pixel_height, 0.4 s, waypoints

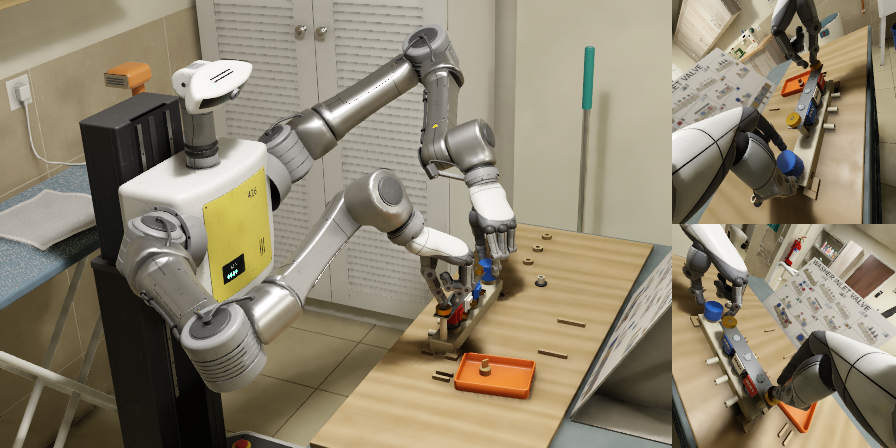R 144 838 1493, 4 100 0, 100 -4 1, 0, tips 17 41 134, 18 60 135, 6 47 80, -11 43 72. L 237 876 1687, 1 100 -3, -29 3 96, 27, tips 14 -21 134, 17 -81 136, 7 -47 80, -11 -44 71. Base. Camera 954, -2 42 91, 100 6 0

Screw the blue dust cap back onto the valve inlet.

R448298114500500500500t500498500i500501500m501501499r500500500 L488263078499414499501t500500500i500500500m500500500r500500500 B500500500
